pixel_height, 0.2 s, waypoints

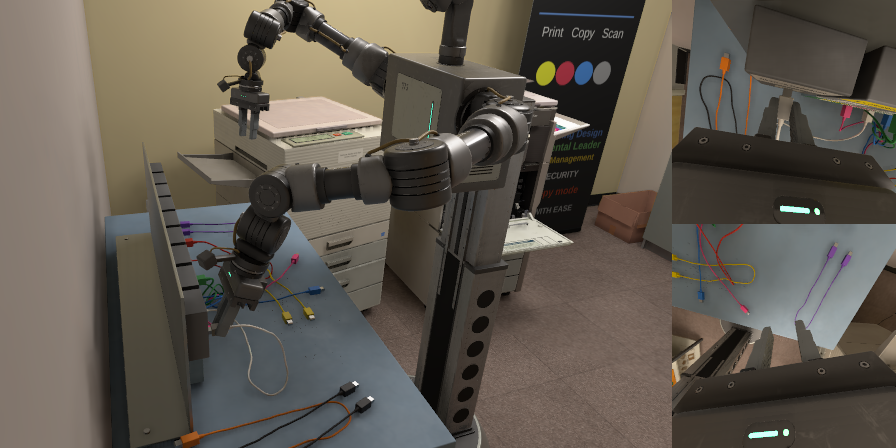R -225 437 1497, -5 100 -7, -78 0 62, 32. L -177 607 819, -37 92 -14, -38 -1 93, 17. Base. Camera 789, 3 43 90, 100 -6 0

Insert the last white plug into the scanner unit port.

R247132352 L213326182500502498483 B500500500
